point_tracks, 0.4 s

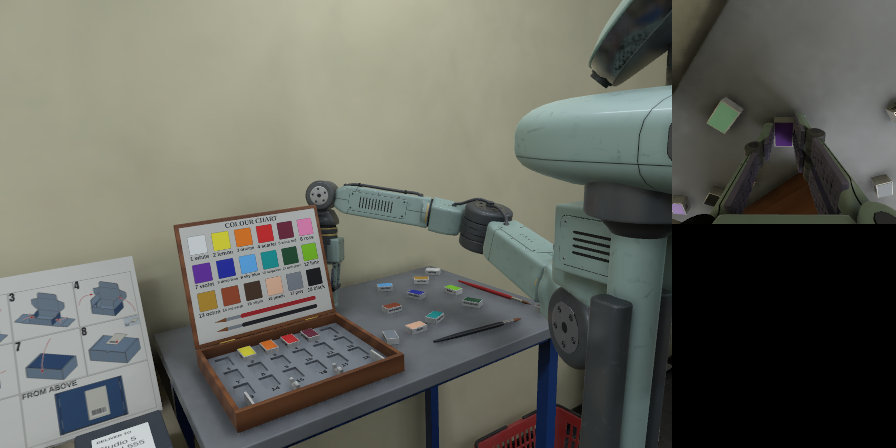R -25 179 1090, 2 100 7, 96 0 -28, 24. Base. Camera 422, -6 -98 -20
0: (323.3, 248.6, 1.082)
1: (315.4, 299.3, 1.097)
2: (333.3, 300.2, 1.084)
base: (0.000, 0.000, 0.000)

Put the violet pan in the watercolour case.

0: (329.1, 239.7, 1.075)
1: (323.0, 290.9, 1.089)
2: (336.9, 291.6, 1.078)
